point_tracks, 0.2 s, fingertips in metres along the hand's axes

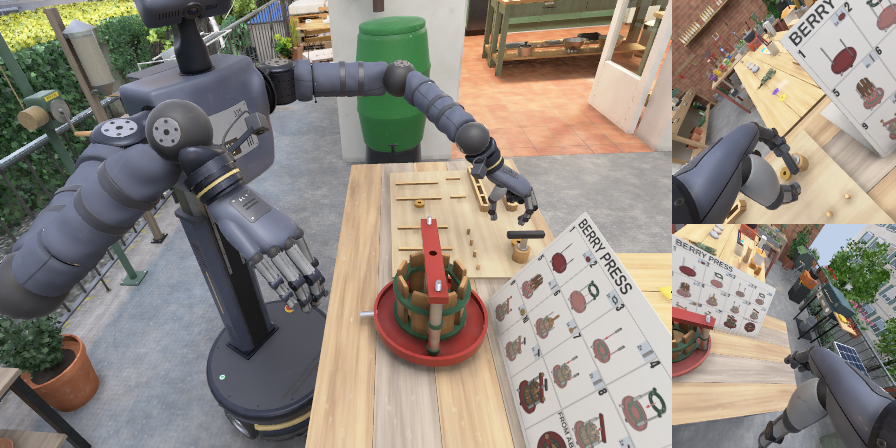R -69 70 520, 10 80 59, 81 28 -51, 96, tips 15 -12 123, 21 106 124, 4 106 125, -13 107 122, -28 104 102. L 420 -17 941, 10 80 60, -95 -11 29, 46, tips 15 -17 124, 23 -77 126, 7 -77 126, -10 -40 66, -22 -39 60. Base. Camera 745, -10 -80 -59
0: (265.7, 200.9, 0.449)
1: (253.8, 260.4, 0.550)
2: (317.6, 290.8, 0.491)
3 thumb: (0.015, -0.012, 0.123)
4 index: (0.021, 0.106, 0.124)
5 middle: (0.004, 0.106, 0.125)
6 ring: (-0.013, 0.107, 0.122)
7 little: (-0.028, 0.104, 0.102)
10: (516.1, 173.2, 0.869)
11: (492.6, 214.7, 0.951)
12: (521.7, 217.4, 0.931)
13 thumb: (0.015, -0.017, 0.124)
14 index: (0.023, -0.077, 0.126)
15 middle: (0.007, -0.077, 0.126)
16 ring: (-0.010, -0.040, 0.066)
17 little: (-0.022, -0.039, 0.060)
base: (0.000, 0.000, 0.000)

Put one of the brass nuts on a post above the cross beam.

0: (265.5, 201.2, 0.449)
1: (253.6, 260.6, 0.550)
2: (317.3, 291.1, 0.491)
10: (526.4, 173.9, 0.912)
11: (503.0, 213.5, 0.994)
12: (531.2, 216.6, 0.972)
14 index: (0.023, -0.078, 0.126)
15 middle: (0.007, -0.078, 0.126)
17 little: (-0.021, -0.039, 0.060)
